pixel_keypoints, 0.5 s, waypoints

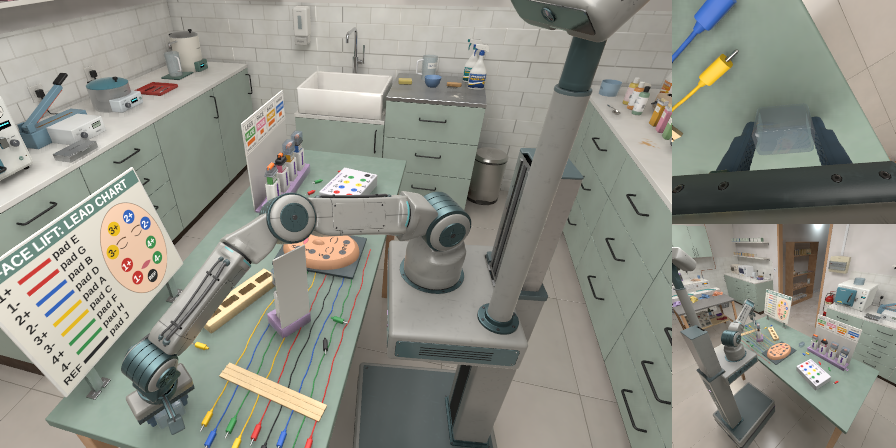R -354 391 847, -17 67 72, -74 40 -55, 56. Base. Camera 831, -1 -81 -58

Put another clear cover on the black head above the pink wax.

R330689513352713508323742514 B500500500
